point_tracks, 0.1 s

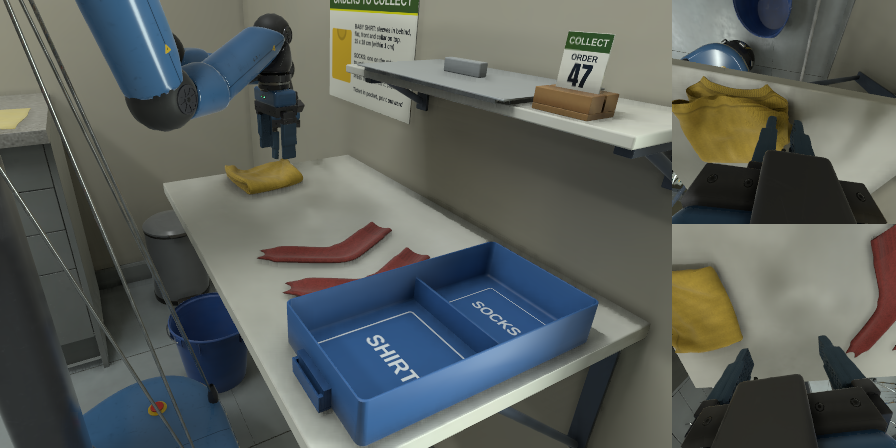R -126 -165 995, -1 90 43, 57 36 -74, 89. L -151 -192 1281, -2 96 27, 90 -10 43, 21. Base. Camera 1257, 1 -90 -44
0: (273.4, 88.3, 0.943)
1: (264.4, 140.1, 1.036)
2: (289.1, 152.2, 0.955)
10: (279.6, 108.2, 1.249)
11: (287.0, 152.9, 1.290)
12: (272.8, 153.3, 1.272)
base: (0.000, 0.000, 0.000)

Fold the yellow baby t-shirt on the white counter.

0: (273.3, 88.3, 0.943)
1: (264.2, 140.1, 1.035)
2: (288.9, 152.2, 0.955)
10: (278.7, 104.4, 1.238)
11: (286.8, 149.1, 1.284)
12: (271.7, 149.9, 1.265)
